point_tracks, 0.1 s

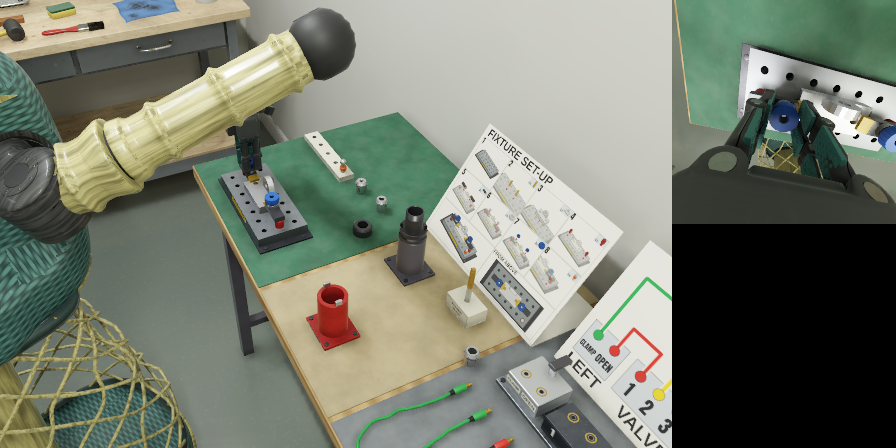R -226 -166 1627, 0 76 65, 39 60 -70, 33. Camera 1894, 0 -75 -66
0: (243.8, 119.5, 1.548)
1: (245.4, 154.0, 1.645)
2: (251.3, 164.7, 1.609)

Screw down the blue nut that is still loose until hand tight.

0: (243.3, 119.5, 1.548)
1: (249.1, 154.5, 1.643)
2: (246.4, 164.2, 1.610)
